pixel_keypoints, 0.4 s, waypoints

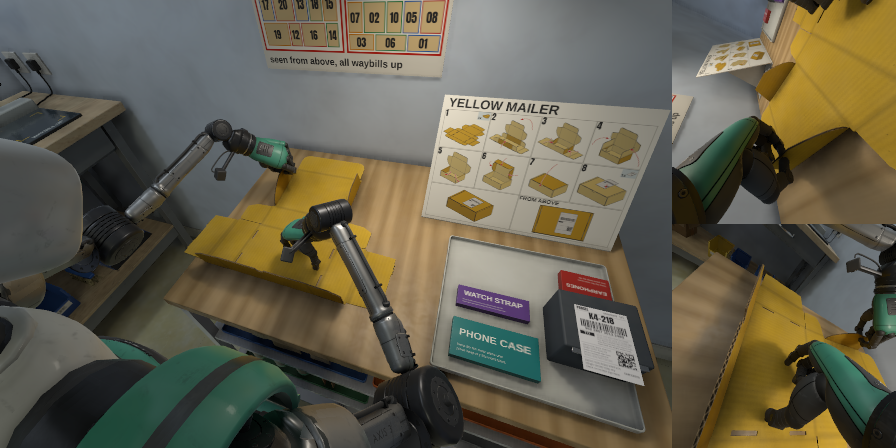R -82 81 749, 9 68 73, -77 -42 48, 49, tips 15 4 124, 15 91 124, 6 43 74, -10 40 66, -22 39 59. L -148 -153 905, 21 22 95, -96 -15 25, 0, tips 18 -39 106, 19 -53 108, 6 -43 69, -10 -40 61, -21 -39 55. Base. Camera 1392, -9 -67 -73

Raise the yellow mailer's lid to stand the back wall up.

R458503512476561513458544508t498500500i500498500m500500500r500500500l500500500 L411395386431411404437412404t502486492i503513491m500500497r500499497l500499497 B500500500
